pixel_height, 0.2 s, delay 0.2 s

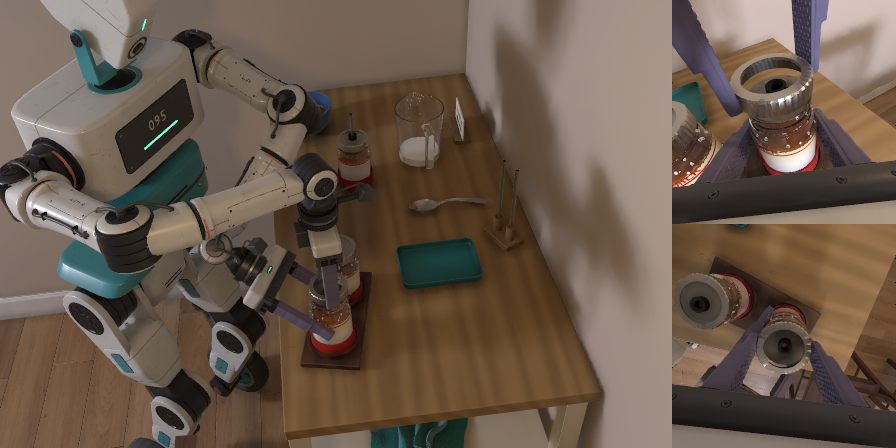R -92 998 925, 0 100 0, 20 0 -98, 71. L -87 1078 921, 82 50 -27, -31 0 -95, 78. Base. Camera 1163, -5 67 74, 100 8 0

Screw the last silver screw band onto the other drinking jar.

R327293146500500501490 L333315085500500500490 B500500500
